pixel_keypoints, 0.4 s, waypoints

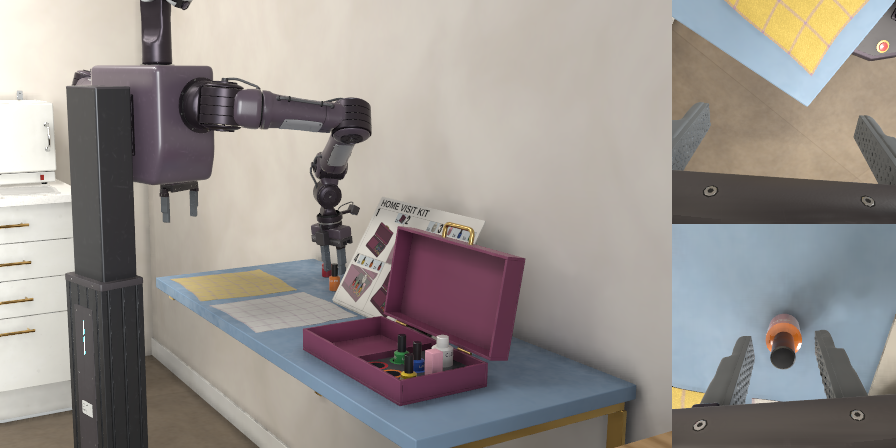R -3 119 2413, 10 96 27, 71 13 -69, 46. L -444 -25 2540, 0 98 17, -50 15 -85, 110. Base. Camera 607, 0 -98 -18

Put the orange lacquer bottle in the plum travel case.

R494501500494562494501565506 L343423500 B500500500
